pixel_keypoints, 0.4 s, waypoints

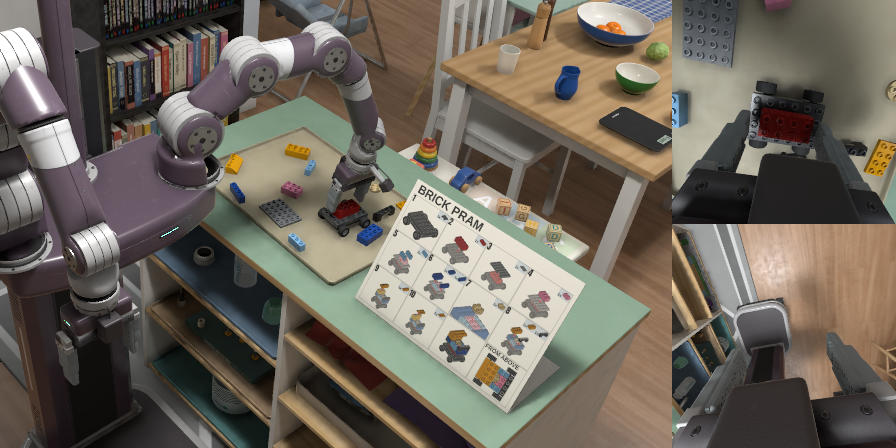R -366 209 1321, -11 78 61, -71 37 -60, 94. L 23 -57 2044, -24 65 72, 79 -31 54, 75. Base. Camera 1283, 11 -78 -61

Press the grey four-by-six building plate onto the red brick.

R260615500297673500233724500 L493395499501442498466461495 B500500500
